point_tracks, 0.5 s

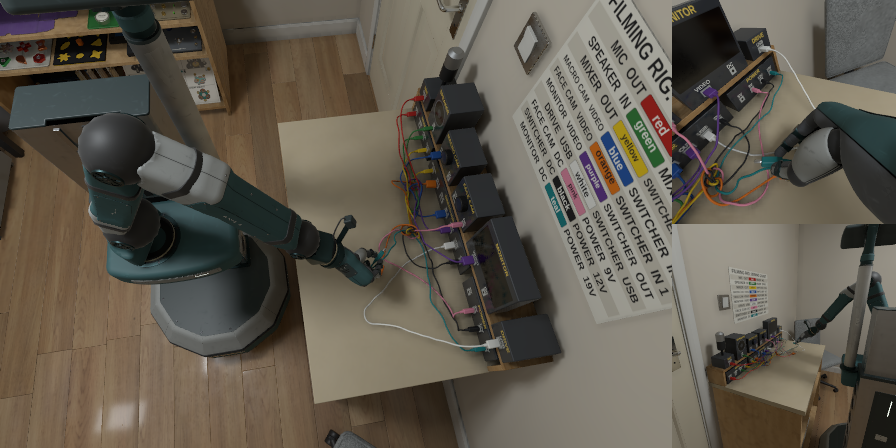R 98 83 934, 53 -22 82, 41 91 -3, 0, tips 11 37 124, 16 58 126, 7 45 63. Base. Camera 996, 4 -38 -92
0: (351.0, 274.0, 0.836)
1: (374.1, 253.9, 0.934)
2: (377.6, 261.4, 0.934)
3: (0.011, 0.037, 0.124)
4: (0.016, 0.058, 0.126)
5: (0.007, 0.045, 0.063)
base: (0.000, 0.000, 0.000)

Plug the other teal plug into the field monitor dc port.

0: (365.8, 273.4, 0.832)
1: (386.8, 252.6, 0.931)
2: (389.7, 260.4, 0.932)
3: (0.013, 0.048, 0.120)
4: (0.018, 0.047, 0.122)
